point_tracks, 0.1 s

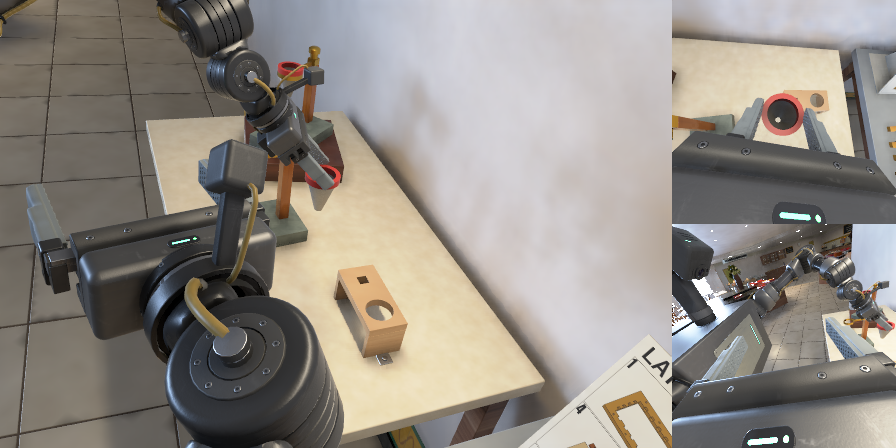R -149 -25 417, -54 -52 67, 83 -20 52, 110. L -22 -88 933, 56 59 58, 14 62 -77, 55. Base. Camera 1567, 13 -78 -61
0: (191.9, 286.7, 0.337)
1: (31.0, 205.7, 0.383)
2: (214.3, 175.0, 0.450)
10: (275.7, 117.4, 0.864)
11: (324.4, 182.2, 0.904)
12: (319.0, 156.7, 0.962)
base: (0.000, 0.000, 0.000)

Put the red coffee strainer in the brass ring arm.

0: (192.0, 286.6, 0.337)
1: (31.2, 205.7, 0.383)
2: (214.4, 175.0, 0.451)
10: (251.4, 94.3, 0.879)
11: (300.7, 156.7, 0.925)
12: (295.8, 135.7, 0.976)
